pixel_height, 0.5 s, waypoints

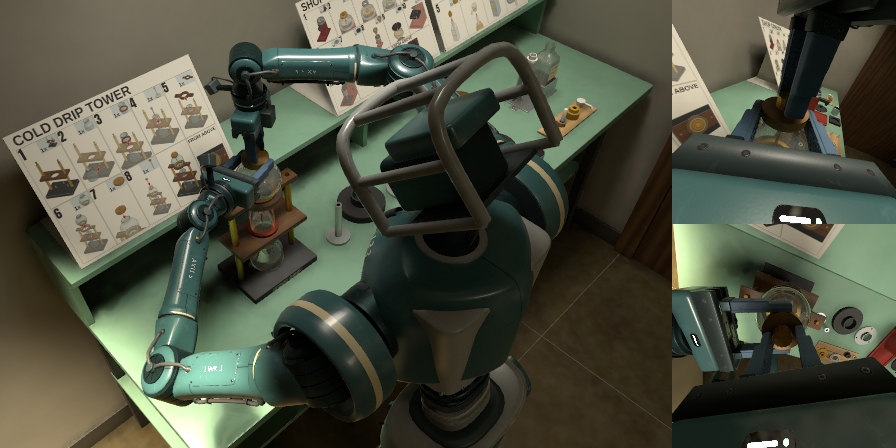R -166 868 1005, 0 100 0, 22 1 98, 32. L -169 894 1004, 44 9 89, 90 0 -44, 56. Base. Camera 1244, 0 74 68, 100 0 0

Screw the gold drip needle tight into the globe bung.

R254150376500376500500 L254160350500500500496
